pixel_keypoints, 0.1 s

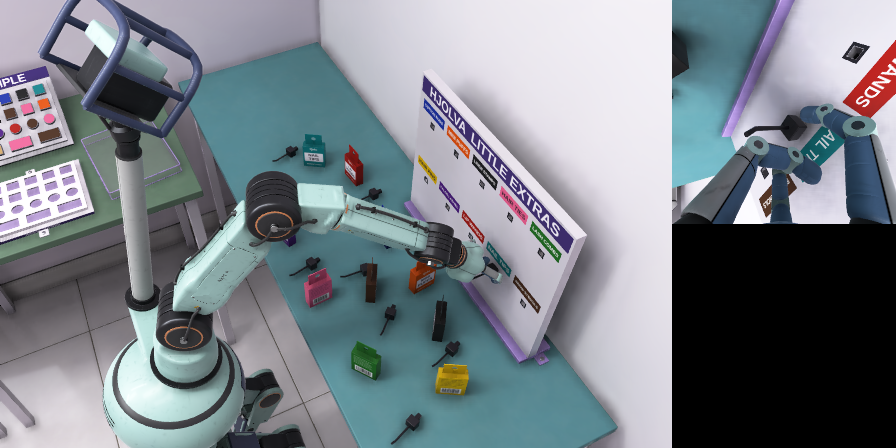R 344 113 1523, 57 29 77, 70 -67 -27, 47, tips 0 28 102, 31 11 144, -31 10 144. Base. Camera 2231, -2 -64 -76

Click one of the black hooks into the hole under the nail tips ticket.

R623551500634584500656556500t500500499i498505502m502506502 B500500500
